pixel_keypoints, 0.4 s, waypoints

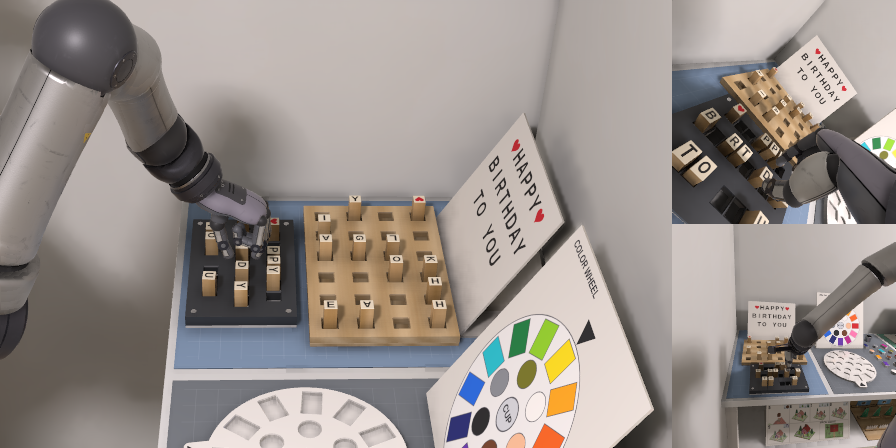R -116 34 1393, -4 80 59, 100 1 5, 12, tips 13 22 105, 13 55 105, 5 37 58, -8 34 51. Base. Camera 927, 4 -80 -60

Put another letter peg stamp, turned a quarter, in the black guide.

R439379518425503513451494521t500498500i500503500m500500504r500500504 B500500500
